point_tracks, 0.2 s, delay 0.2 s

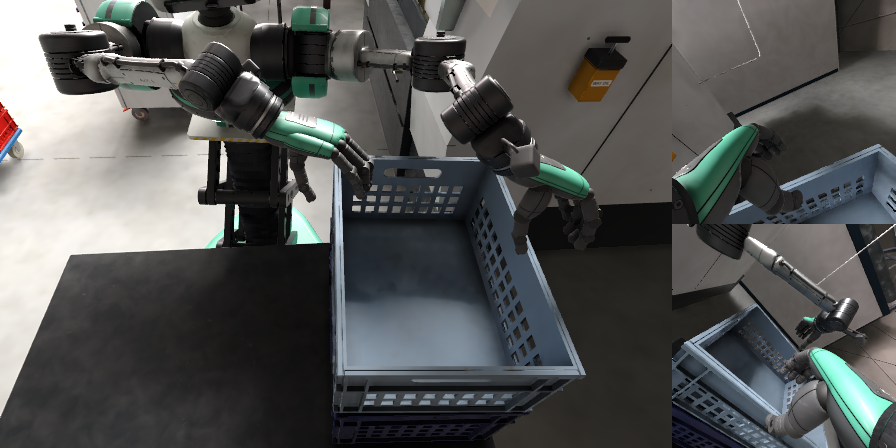R -2 -53 577, 24 78 58, 97 -18 -16, 60, tips 15 9 125, 21 84 126, 4 84 125, -13 85 122, -28 87 109. L 297 25 538, 15 84 52, -99 13 8, 60, tips 15 -9 124, 21 -84 125, 4 -84 125, -12 -85 122, -28 -90 109. Camera 1553, 3 -64 -77
0: (311.3, 110.8, 0.507)
1: (307.9, 192.6, 0.583)
2: (360.2, 181.9, 0.570)
3: (0.015, 0.009, 0.125)
4: (0.021, 0.084, 0.126)
5: (0.004, 0.084, 0.125)
6: (-0.013, 0.085, 0.122)
7: (-0.028, 0.087, 0.109)
10: (563.0, 161.0, 0.475)
11: (519.7, 244.8, 0.541)
12: (579.7, 237.6, 0.535)
13: (0.015, -0.009, 0.124)
14: (0.021, -0.084, 0.125)
15: (0.004, -0.084, 0.125)
16: (-0.012, -0.085, 0.122)
17: (-0.028, -0.090, 0.109)

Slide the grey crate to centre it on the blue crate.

0: (287.1, 76.0, 0.505)
1: (291.0, 165.3, 0.574)
2: (343.1, 150.8, 0.559)
4: (0.021, 0.083, 0.126)
5: (0.003, 0.084, 0.125)
6: (-0.012, 0.085, 0.122)
10: (552.4, 124.1, 0.468)
11: (510.0, 213.6, 0.533)
12: (570.4, 206.0, 0.527)
13: (0.015, -0.008, 0.124)
14: (0.021, -0.085, 0.125)
